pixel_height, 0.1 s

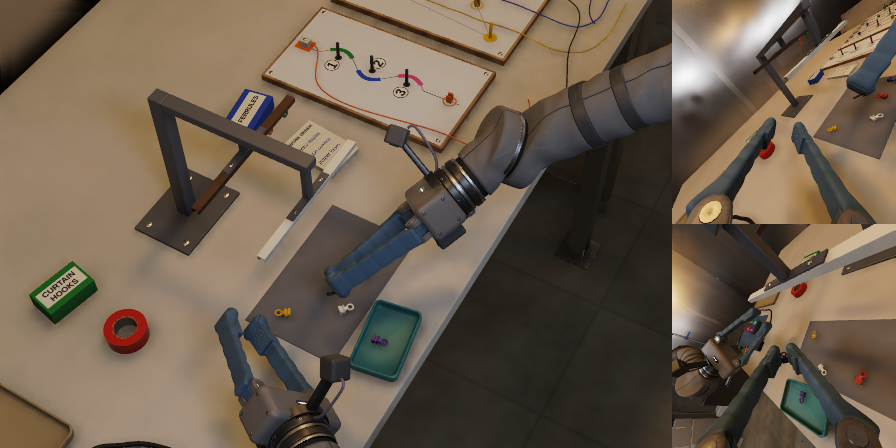R -46 1051 722, -80 42 -43, -10 61 78, 9. L -156 1041 650, -42 14 90, 68 71 21, 26. Camera 1142, -4 79 61, 100 5 0

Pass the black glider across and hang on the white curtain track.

R334283094482509492497 L256340089490518514500
